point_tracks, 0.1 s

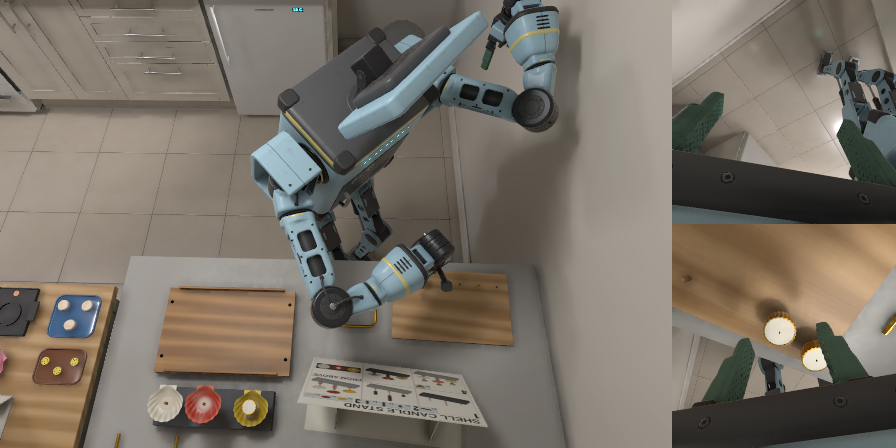R 259 154 1366, 2 45 89, -81 52 -25, 61. L 475 -496 1367, 1 45 89, -73 62 -30, 110. Base. Camera 1378, -2 -45 -89
0: (430.0, 259.7, 1.260)
1: (433.9, 267.9, 1.376)
2: (412.8, 283.2, 1.356)
10: (510.7, 19.2, 1.260)
11: (483.2, 64.9, 1.347)
12: (510.9, 42.4, 1.386)
base: (0.000, 0.000, 0.000)

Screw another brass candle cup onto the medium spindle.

0: (429.4, 260.9, 1.277)
1: (433.3, 268.9, 1.394)
2: (412.4, 284.0, 1.373)
10: (510.7, 19.2, 1.260)
11: (483.2, 64.9, 1.348)
12: (510.9, 42.4, 1.386)
